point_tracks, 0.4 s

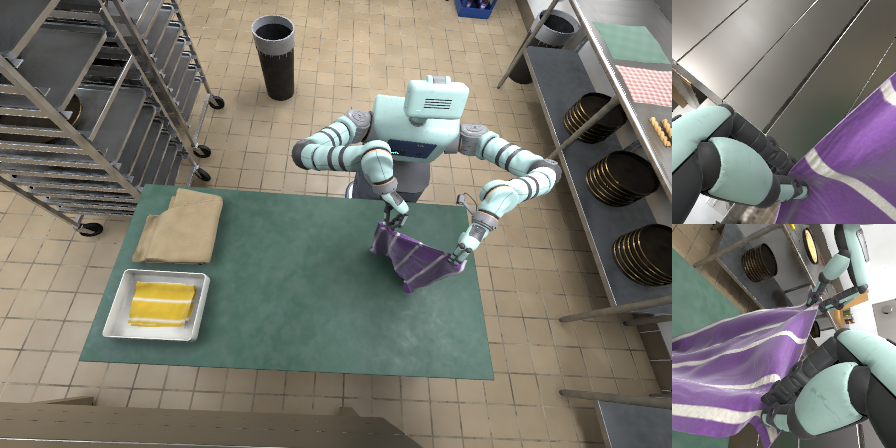R 155 2 854, -20 72 67, 85 47 -24, 0, tips 11 32 105, 17 40 105, 3 42 106. L 320 98 818, -30 74 60, 44 -45 78, 0, tips 12 -33 106, 18 -41 105, 5 -41 107. Base. Camera 1147, 7 -43 -90
0: (404.2, 190.4, 0.774)
1: (386.1, 222.0, 0.857)
2: (392.4, 225.3, 0.852)
3: (0.011, 0.032, 0.105)
4: (0.017, 0.040, 0.105)
5: (0.003, 0.042, 0.106)
10: (478.0, 226.6, 0.746)
11: (452.6, 256.9, 0.826)
12: (451.6, 260.9, 0.810)
13: (0.012, -0.033, 0.106)
14: (0.018, -0.041, 0.105)
15: (0.005, -0.041, 0.107)
base: (0.000, 0.000, 0.000)

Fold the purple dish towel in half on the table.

0: (408.4, 183.5, 0.739)
1: (388.9, 217.2, 0.821)
2: (395.5, 220.5, 0.816)
3: (0.015, 0.052, 0.097)
4: (0.015, 0.027, 0.099)
5: (0.004, 0.035, 0.102)
10: (485.8, 221.8, 0.712)
11: (458.5, 253.8, 0.792)
12: (457.6, 257.9, 0.776)
13: (0.015, -0.056, 0.096)
14: (0.016, -0.027, 0.098)
15: (0.004, -0.031, 0.102)
